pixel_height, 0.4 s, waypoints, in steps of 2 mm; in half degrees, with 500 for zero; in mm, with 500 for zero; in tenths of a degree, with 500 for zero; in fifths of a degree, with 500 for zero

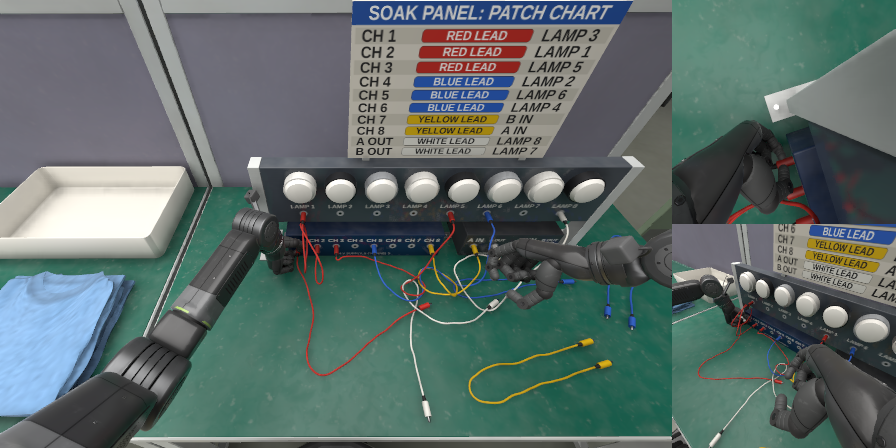R 274 458 276, -47 86 -20, -31 5 95, 13, tips 17 27 106, 17 67 108, 6 43 74, -10 40 66, -21 39 60. L -94 649 506, 70 58 41, 62 -78 5, 0, tips 16 -36 106, 18 -56 108, 7 -45 63, -10 -44 55, -22 -42 51. Base. Head 0 47. Camera 1486, 0 73 68, 100 0 0

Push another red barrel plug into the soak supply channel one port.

R497288514500500500501t500500500i500500500m500500500r500500500l500500500 L297253421500500500503t500503500i500497500m500500500r500500500l501499500 B500500500
